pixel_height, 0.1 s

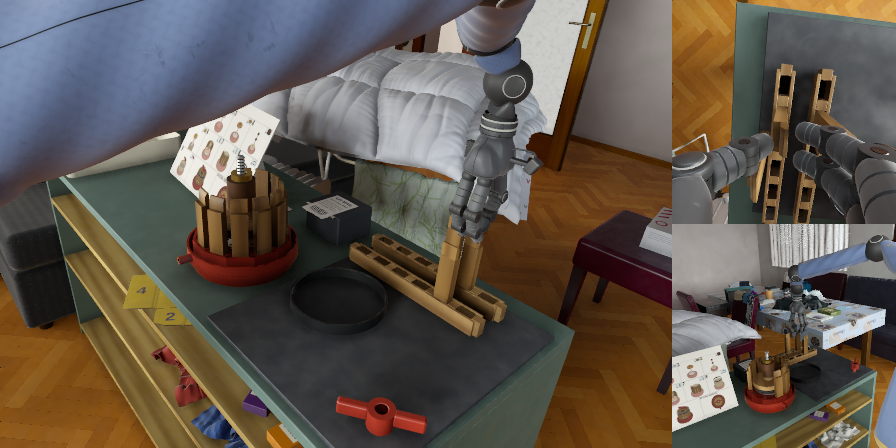R 285 424 819, 0 100 0, -72 0 -69, 20, tips 0 -22 177, 15 20 178, -15 20 178. Base. Camera 600, 3 47 88, 100 -6 0

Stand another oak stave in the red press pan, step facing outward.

R475232161500500500491t500504500i500495500m500495500 B500500500
